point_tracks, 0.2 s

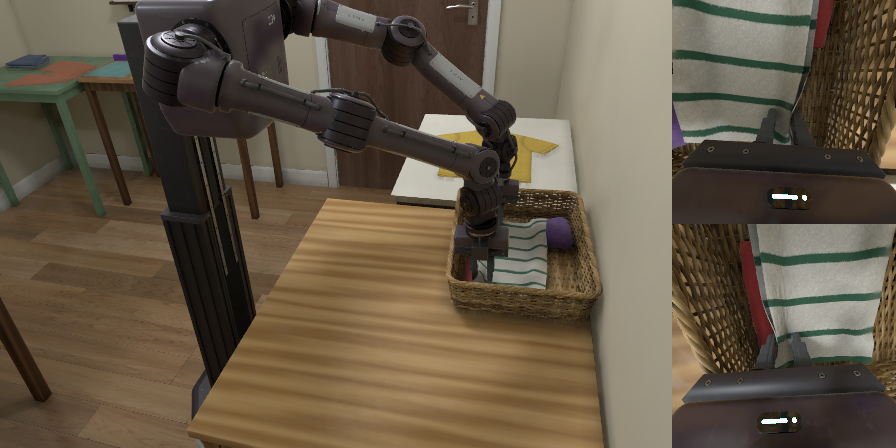R 329 113 1223, 17 80 57, 94 4 -34, 22. L 398 2 1395, 3 90 43, -95 -11 30, 22. Base. Camera 820, -8 -84 -54
0: (480.3, 230.8, 1.154)
1: (471.8, 272.6, 1.230)
2: (491.0, 273.9, 1.216)
10: (495.0, 179.9, 1.343)
11: (482.1, 222.8, 1.401)
12: (499.0, 224.6, 1.388)
base: (0.000, 0.000, 0.000)

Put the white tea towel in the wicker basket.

0: (480.4, 231.5, 1.154)
1: (470.3, 272.5, 1.232)
2: (489.5, 274.3, 1.218)
10: (492.1, 180.1, 1.344)
11: (479.7, 222.8, 1.403)
12: (496.6, 224.5, 1.390)
